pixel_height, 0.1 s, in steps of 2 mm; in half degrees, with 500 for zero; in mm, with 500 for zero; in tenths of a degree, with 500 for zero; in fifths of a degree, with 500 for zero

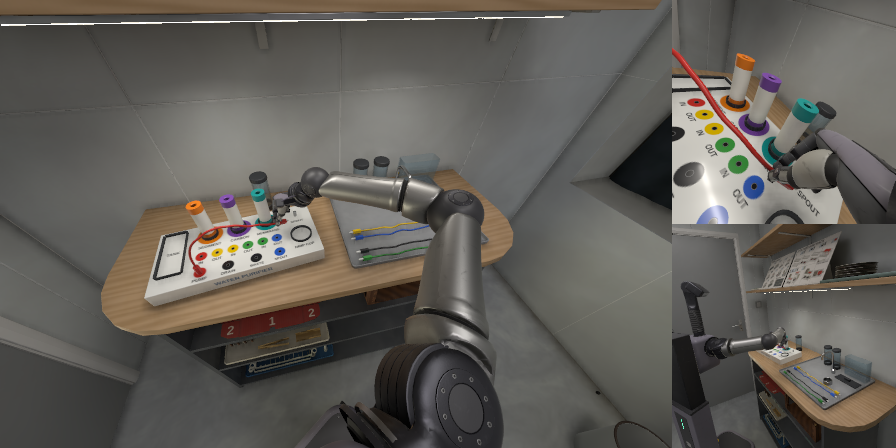R -171 452 466, -32 92 -22, -60 -2 80, 0, tips 13 35 106, 13 48 107, 6 38 53, -8 36 47. Base. Head -43 45. Camera 1410, 0 70 71, 100 0 0

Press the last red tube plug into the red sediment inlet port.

R261237485488516518501t508546467i512453462m500499500r500500500 B500500500
